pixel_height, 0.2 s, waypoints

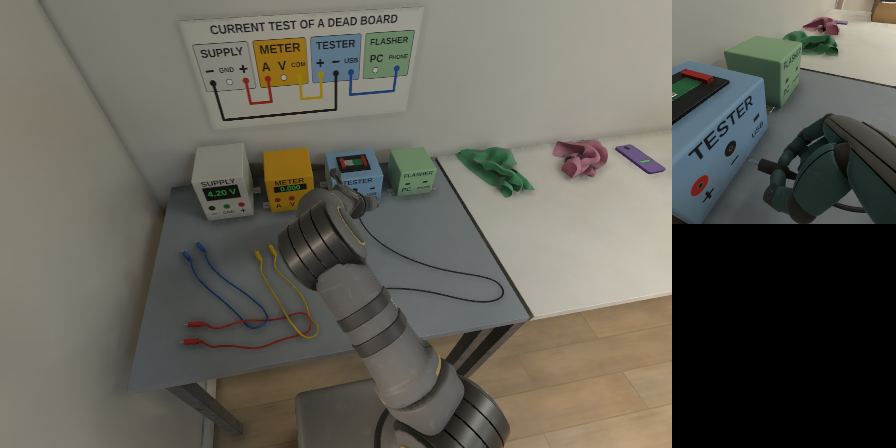R 62 651 636, -27 76 59, 96 18 21, 1, tips 15 29 91, 16 48 92, 5 38 53. Base. Camera 701, 0 75 66, 100 0 0

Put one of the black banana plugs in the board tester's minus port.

R357201044500503500499t503519487i504481485m500500499 B500500500
